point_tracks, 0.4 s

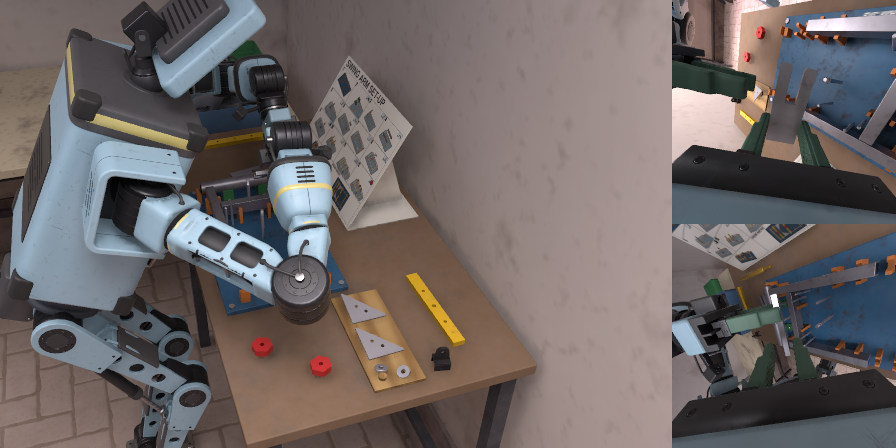R -135 -124 1520, -24 17 96, 23 97 -11, 25. L -114 -129 1589, 22 97 -12, -25 17 95, 39. Base. Camera 1036, 2 -80 -60
0: (282.0, 151.1, 1.405)
1: (270.3, 155.8, 1.522)
2: (274.8, 175.9, 1.517)
10: (273.9, 115.8, 1.603)
11: (282.4, 169.4, 1.617)
12: (287.1, 162.9, 1.560)
base: (0.000, 0.000, 0.000)

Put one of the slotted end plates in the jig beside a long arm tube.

0: (281.8, 151.4, 1.404)
1: (270.2, 156.0, 1.521)
2: (274.7, 176.2, 1.516)
10: (273.9, 115.5, 1.601)
11: (282.8, 168.7, 1.611)
12: (286.7, 163.3, 1.564)
base: (-0.019, -0.061, -0.001)
